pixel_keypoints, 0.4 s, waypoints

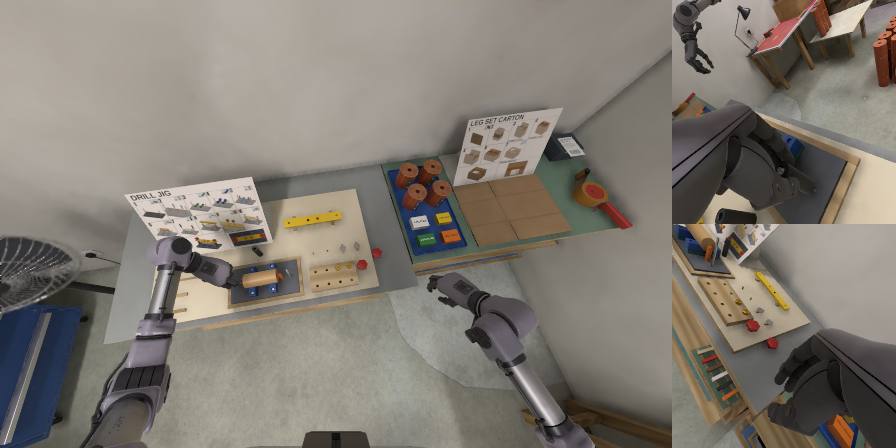R 320 221 712, 0 41 91, -57 -75 34, 22, tips 15 29 124, 22 66 126, 5 65 125, -11 40 66, -27 38 60. L -382 204 786, 0 41 91, -94 -31 14, 14, tips 15 -30 124, 21 -58 125, 5 -61 125, -12 -43 55, -28 -40 51. Base. Head 0 66. Camera 928, 0 -41 -91

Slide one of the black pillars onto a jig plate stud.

R617594501603609503596596498t500501500i500501500m500500500r500500500l500500499 L377577533390585527397589529t500501500i500499500m500499500r500500500l500500500 B500500500
